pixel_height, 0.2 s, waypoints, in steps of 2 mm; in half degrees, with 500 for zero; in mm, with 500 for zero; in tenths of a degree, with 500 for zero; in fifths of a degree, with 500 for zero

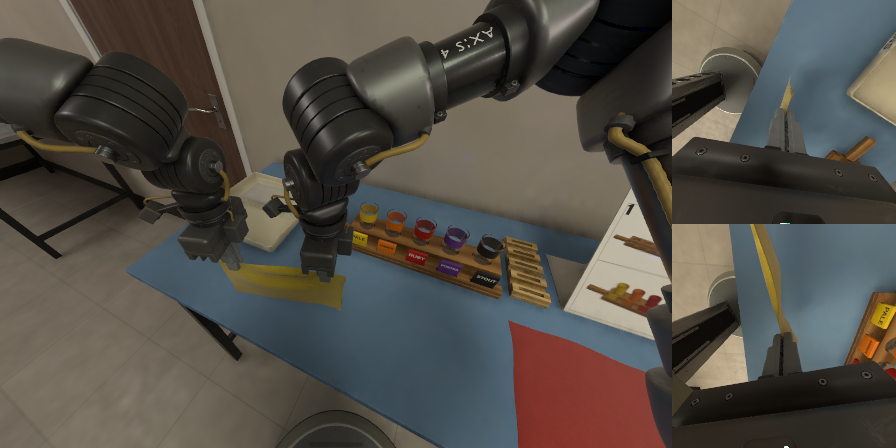R -19 351 241, 0 100 0, 14 0 99, 2. L -196 351 267, 0 100 0, 14 0 99, 2. Base. Head 0 43. Camera 1346, 0 68 73, 100 0 0

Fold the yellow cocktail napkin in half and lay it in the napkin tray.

R325273497500500500498 L234261498500500500498 B500500570 E499500
